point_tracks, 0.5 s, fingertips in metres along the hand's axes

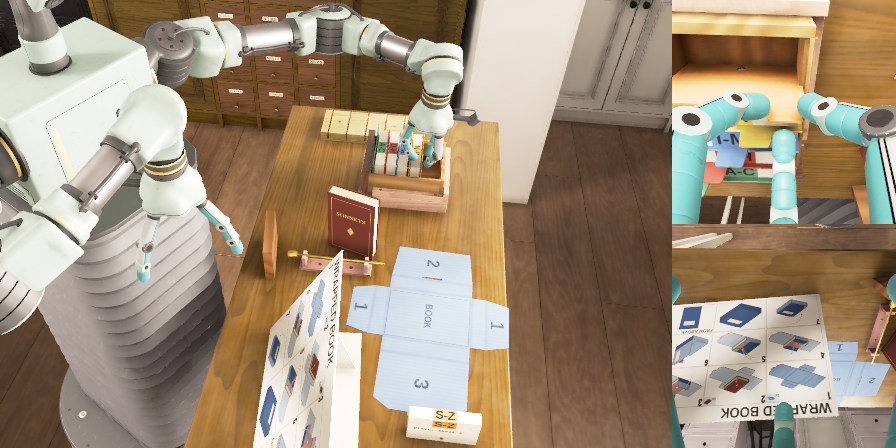R -233 26 1016, 0 69 72, 61 -57 55, 142, tips 0 -82 147, 71 41 147, -71 41 147. L 196 -153 1476, -6 68 73, 40 69 -61, 24, tips 0 20 147, 17 -10 146, -17 -10 146. Base. Camera 1098, 0 -69 -72
0: (169.6, 182.6, 0.930)
1: (143.0, 272.0, 0.972)
2: (220.9, 210.6, 1.061)
3 thumb: (0.000, -0.082, 0.147)
4 index: (0.071, 0.041, 0.147)
5 middle: (-0.071, 0.041, 0.147)
10: (431.6, 111.7, 1.388)
11: (427.3, 160.8, 1.463)
12: (418.0, 148.7, 1.489)
13 thumb: (0.000, 0.020, 0.147)
14 index: (0.017, -0.010, 0.146)
15 middle: (-0.017, -0.010, 0.146)
base: (0.000, 0.000, 0.000)

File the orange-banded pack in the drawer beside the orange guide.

0: (169.4, 182.7, 0.930)
1: (142.8, 272.1, 0.972)
2: (220.7, 210.7, 1.060)
10: (433.5, 94.8, 1.358)
11: (429.0, 145.9, 1.433)
12: (419.4, 133.6, 1.459)
13 thumb: (0.000, 0.020, 0.146)
